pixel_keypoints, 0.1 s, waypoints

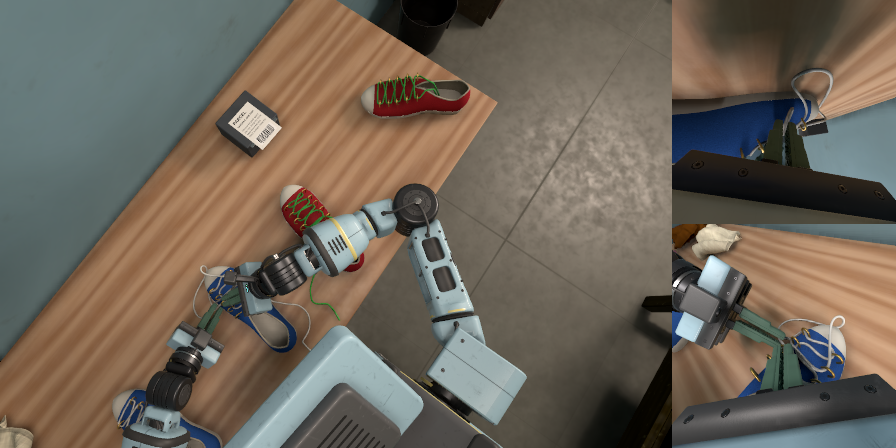R -253 179 1074, -71 37 60, -26 -93 26, 3. L -289 208 1093, 27 -66 70, -79 -57 -24, 6. Base. Camera 1175, 1 -19 -98

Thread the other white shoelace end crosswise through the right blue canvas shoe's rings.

R424590485395616492394606491 L352697479372626480384637482 B500500500
